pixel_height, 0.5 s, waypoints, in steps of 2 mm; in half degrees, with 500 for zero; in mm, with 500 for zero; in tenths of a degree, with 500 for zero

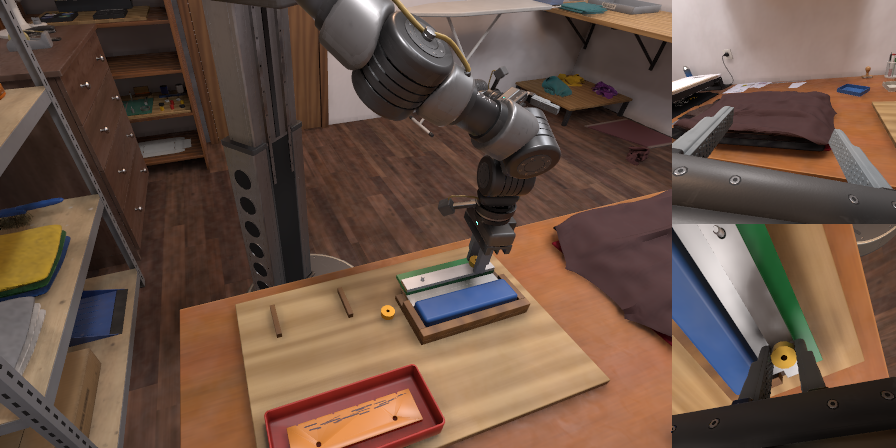R 285 546 539, 0 100 0, -8 0 100, 25. L 498 396 871, 59 7 -81, -77 37 -52, 110. Base. Camera 1364, 0 64 77, 100 0 0

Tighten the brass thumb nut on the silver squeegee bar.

R475260410500638501489 L536122484 B500500500
